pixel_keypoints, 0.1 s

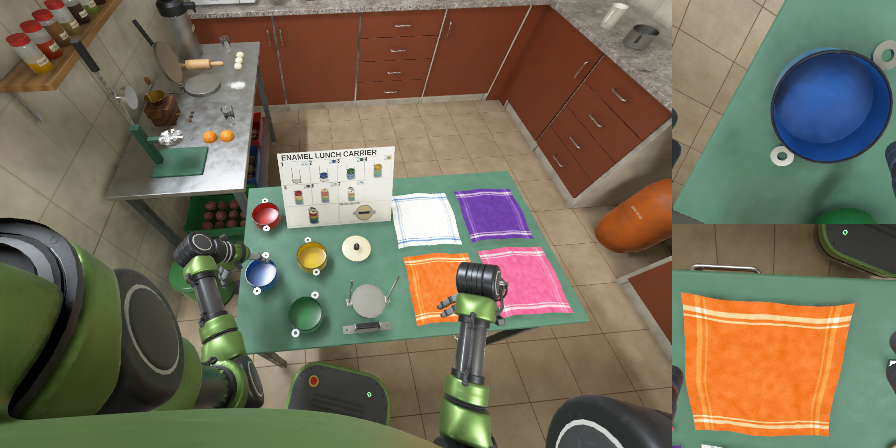R 370 226 791, 0 54 84, -97 19 -12, 126, tips 0 -75 146, 12 74 147, -12 74 147. L -297 155 918, 0 53 85, 85 -44 28, 126, tips 0 75 145, 12 -74 147, -12 -74 147. Base. Camera 1792, 0 -53 -85

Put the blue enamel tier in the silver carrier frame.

R648596500 L409542531438550527397582529
